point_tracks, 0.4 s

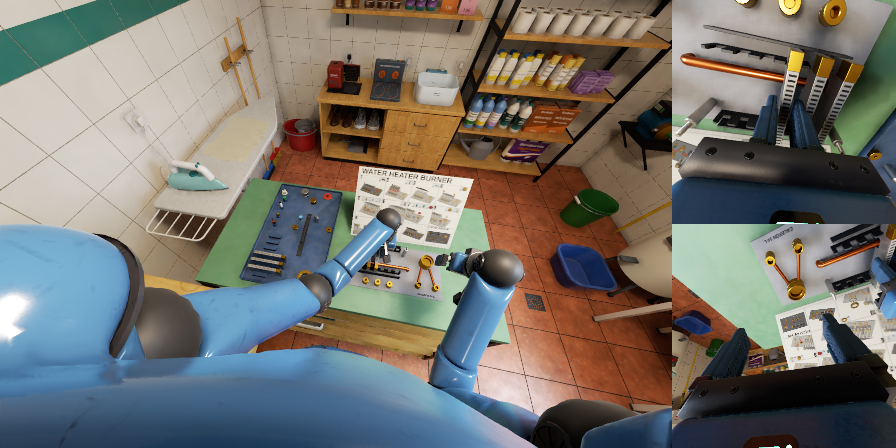R 353 126 656, 16 18 97, -93 -30 20, 94. L 162 115 877, 0 57 82, -98 -15 10, 20. Base. Camera 1718, 0 -57 -82
0: (473.9, 266.4, 0.539)
1: (476.2, 272.8, 0.644)
2: (435.7, 259.5, 0.667)
10: (381.8, 236.4, 0.778)
11: (371.4, 251.4, 0.879)
12: (381.6, 253.1, 0.875)
base: (0.000, 0.000, 0.000)

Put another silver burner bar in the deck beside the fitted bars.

0: (473.9, 266.4, 0.539)
1: (476.2, 272.7, 0.644)
2: (435.6, 259.5, 0.667)
10: (381.8, 232.8, 0.758)
11: (371.1, 248.8, 0.859)
12: (381.6, 250.3, 0.855)
